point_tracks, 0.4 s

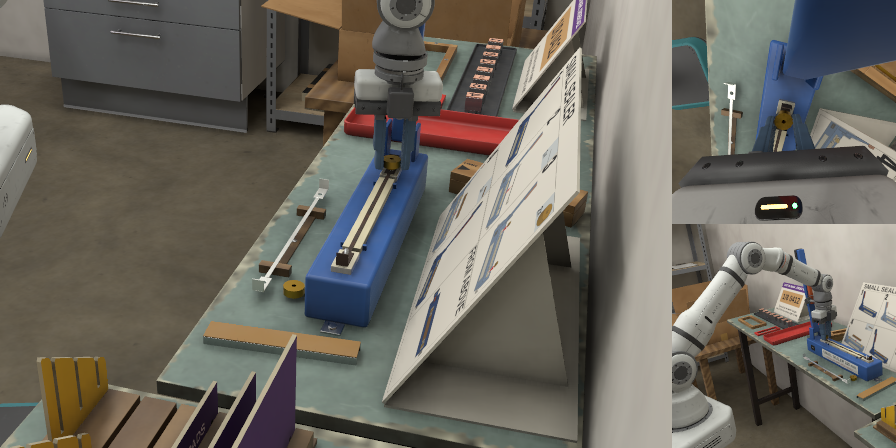R 77 -89 1239, -4 88 48, 100 2 6, 25. Base. Camera 592, 4 -88 -47
0: (397.9, 74.5, 1.182)
1: (375.0, 158.0, 1.238)
2: (407.3, 158.6, 1.241)
base: (0.000, 0.000, 0.000)

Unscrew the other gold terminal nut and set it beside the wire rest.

0: (398.8, 74.1, 1.181)
1: (370.5, 158.8, 1.233)
2: (412.9, 157.0, 1.244)
